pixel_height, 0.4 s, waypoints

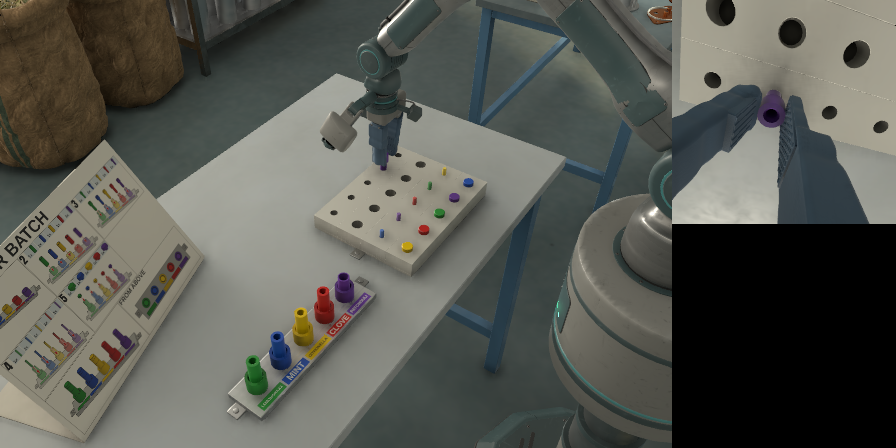R 68 856 1117, 0 100 0, -61 0 -79, 20. Base. Camera 929, -2 68 73, 100 4 0

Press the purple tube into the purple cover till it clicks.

R377146125500500500490 B500500500
